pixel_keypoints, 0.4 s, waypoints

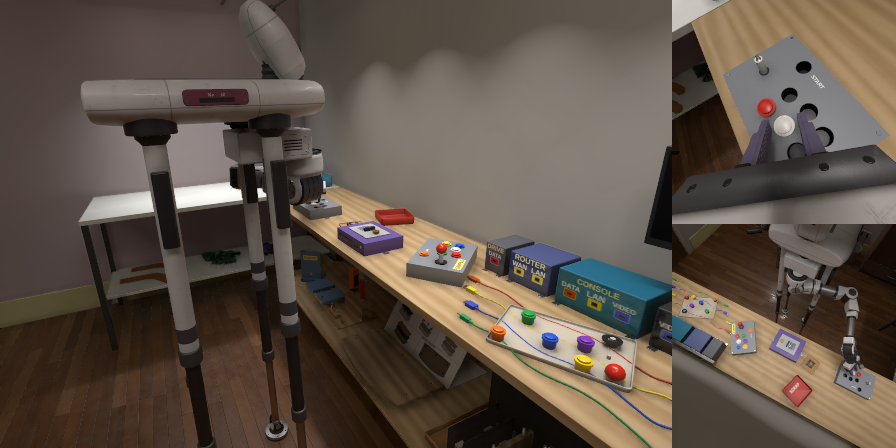R -109 -123 1847, -4 49 87, 99 -6 8, 37. Base. Camera 525, -3 -95 -31

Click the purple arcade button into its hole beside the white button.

R487433462484455467495454463 B500500500
